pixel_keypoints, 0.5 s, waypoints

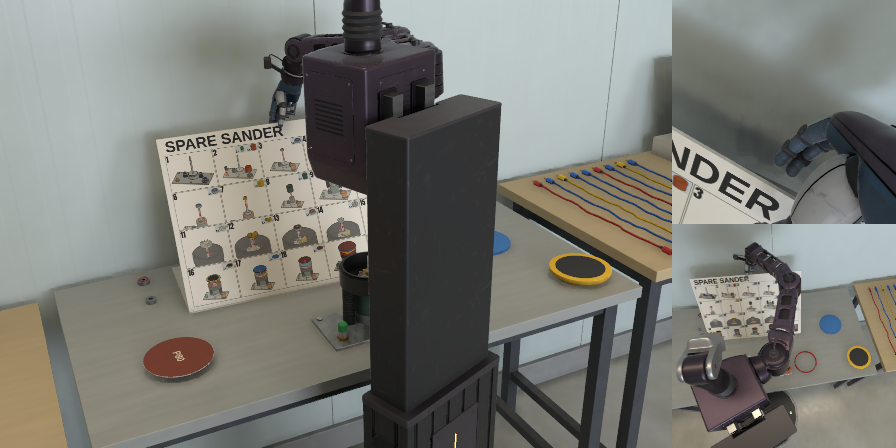R -146 -252 1969, -12 99 0, -31 -4 95, 47, tips 13 10 104, 20 69 105, 5 69 105, -9 34 53, -18 33 49. Base. Camera 952, -4 -91 -42

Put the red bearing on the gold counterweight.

R443250502439318504434322500t500500500i500500500m501500500r500500503l500500500 B500500500
